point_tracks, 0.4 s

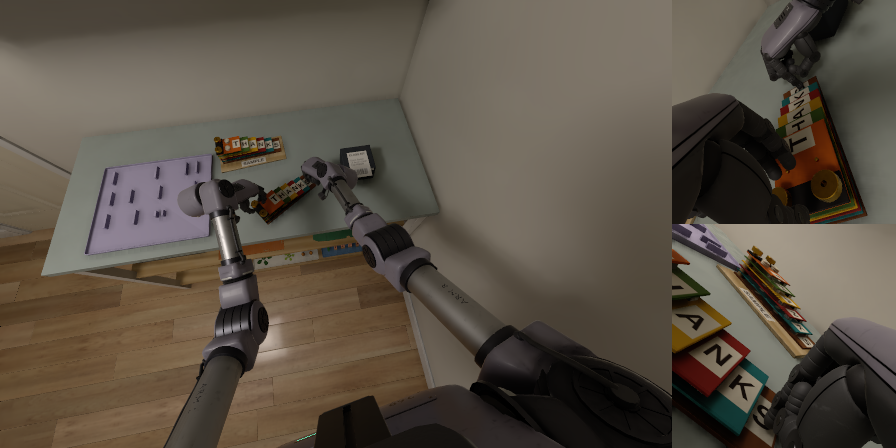R -114 -184 896, -27 13 95, -72 -68 -11, 0, tips 21 44 80, 20 36 120, 5 43 75, -11 40 66, -27 37 60. L -271 -64 768, 0 36 93, -54 79 -30, 31, tips 15 -24 124, 23 -70 125, 5 -70 125, -11 -40 66, -27 -38 59. Base. Head -17 69. Camera 785, 0 -36 -93
0: (311.9, 165.8, 0.782)
1: (308.4, 178.9, 0.897)
2: (304.7, 175.3, 0.895)
3: (0.021, 0.044, 0.080)
4: (0.020, 0.036, 0.120)
5: (0.005, 0.043, 0.075)
6: (-0.011, 0.040, 0.066)
7: (-0.027, 0.037, 0.060)
10: (242.4, 186.4, 0.656)
11: (251.0, 210.0, 0.761)
12: (260.7, 198.6, 0.776)
13: (0.015, -0.024, 0.124)
14: (0.023, -0.070, 0.125)
15: (0.005, -0.070, 0.125)
16: (-0.011, -0.040, 0.066)
17: (-0.027, -0.038, 0.059)
base: (0.000, 0.000, 0.000)
head: (-0.299, 1.201)

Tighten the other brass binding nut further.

0: (312.4, 167.7, 0.786)
1: (309.0, 180.3, 0.902)
2: (305.3, 176.8, 0.900)
3: (0.021, 0.044, 0.081)
4: (0.021, 0.045, 0.123)
5: (0.005, 0.044, 0.075)
7: (-0.027, 0.037, 0.059)
10: (247.7, 192.1, 0.648)
11: (256.7, 215.9, 0.751)
12: (264.3, 203.1, 0.768)
13: (0.015, -0.024, 0.125)
14: (0.022, -0.070, 0.125)
16: (-0.011, -0.040, 0.065)
head: (-0.296, 1.201)
